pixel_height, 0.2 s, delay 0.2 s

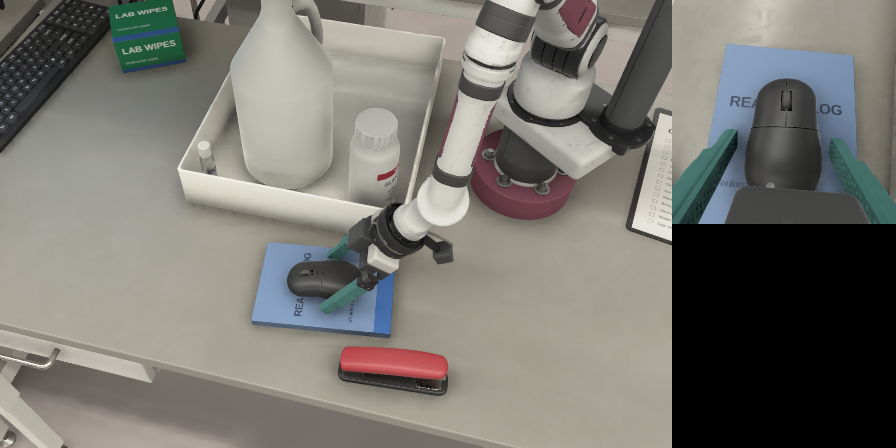R -2 791 504, -54 84 6, 12 0 99, 80. Camera 826, 0 79 61, 100 0 0

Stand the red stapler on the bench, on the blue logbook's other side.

R343271070499500500500
